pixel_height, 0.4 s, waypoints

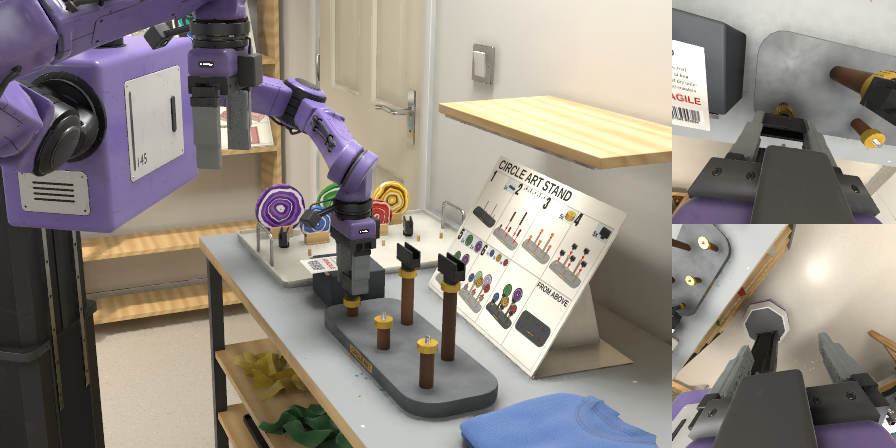R -135 236 1047, 0 100 0, -23 0 -97, 94. L 30 572 1471, 1 100 0, 38 0 -93, 55. Base. Camera 665, 0 30 95, 100 0 0

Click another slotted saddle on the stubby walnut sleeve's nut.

R224148429 L352289077501499501490 B500500500
